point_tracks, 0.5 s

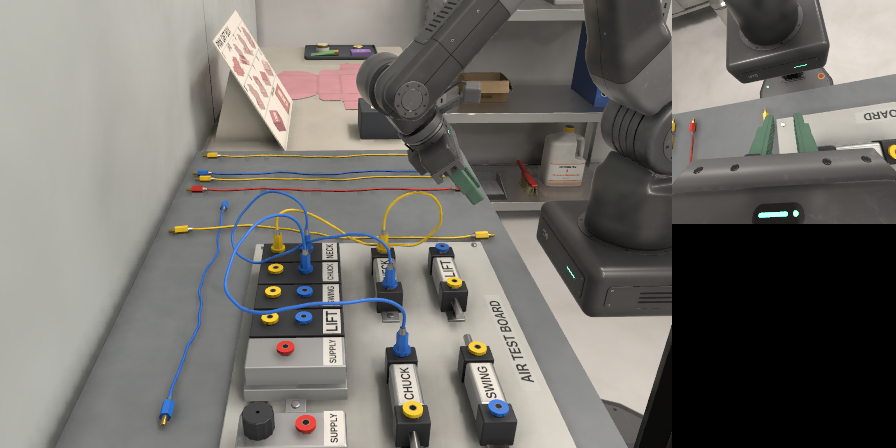R 212 -54 964, 63 63 45, -1 59 -81, 24. Base. Camera 524, 0 -88 -47
0: (428.5, 134.4, 0.909)
1: (469.4, 180.7, 0.982)
2: (474.1, 196.4, 0.946)
base: (0.000, 0.000, 0.000)

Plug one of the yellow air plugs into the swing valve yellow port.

0: (421.9, 174.0, 1.012)
1: (472.4, 204.5, 1.071)
2: (479.7, 216.4, 1.032)
